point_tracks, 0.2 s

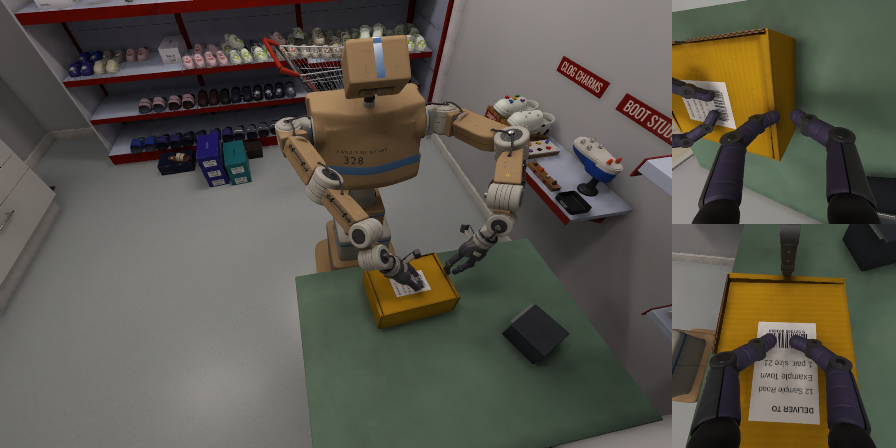R 260 174 966, 67 35 65, 23 74 -64, 14, tips 0 -17 145, 0 14 145. L 378 153 983, -32 68 66, 92 5 39, 11, tips 0 15 146, 0 -12 146. Base. Camera 961, -2 -65 -76
0: (396.2, 268.0, 0.888)
1: (414.2, 273.0, 0.977)
2: (418.6, 282.1, 0.956)
3: (0.000, -0.017, 0.145)
4: (0.000, 0.014, 0.145)
10: (474.5, 247.0, 0.904)
11: (454.9, 270.0, 0.989)
12: (447.6, 270.1, 0.977)
13: (0.000, 0.015, 0.146)
14: (0.000, -0.012, 0.146)
base: (0.000, 0.000, 0.000)

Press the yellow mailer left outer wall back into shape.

0: (399.8, 268.1, 0.893)
1: (417.2, 272.6, 0.983)
2: (422.1, 282.7, 0.959)
3: (0.000, -0.018, 0.146)
4: (0.000, 0.017, 0.146)
10: (472.2, 248.9, 0.908)
11: (455.2, 271.4, 0.998)
12: (444.1, 271.7, 0.980)
14: (0.000, -0.028, 0.153)
